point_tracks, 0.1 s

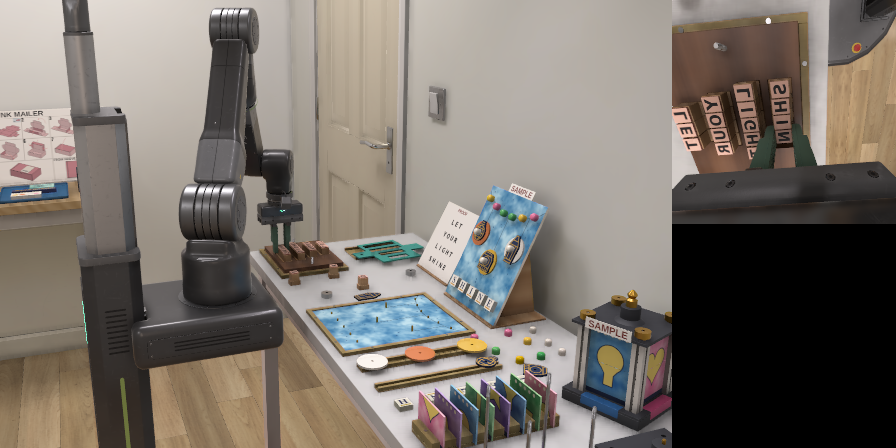R -145 62 1964, 0 96 29, -94 10 -33, 19. Base. Camera 653, -1 -96 -28
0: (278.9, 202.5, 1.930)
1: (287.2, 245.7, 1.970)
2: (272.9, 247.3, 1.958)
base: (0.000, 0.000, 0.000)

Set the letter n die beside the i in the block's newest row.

0: (278.9, 203.0, 1.930)
1: (290.0, 245.9, 1.973)
2: (270.2, 248.2, 1.955)
